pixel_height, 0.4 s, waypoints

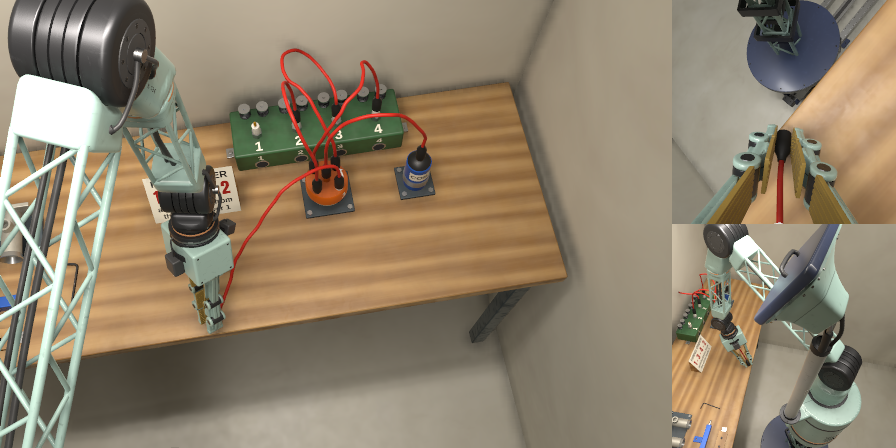R -264 1400 358, -1 90 -44, -64 33 69, 19. Base. Camera 1438, 0 93 37, 100 0 0

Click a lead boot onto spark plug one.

R215248137526510478481
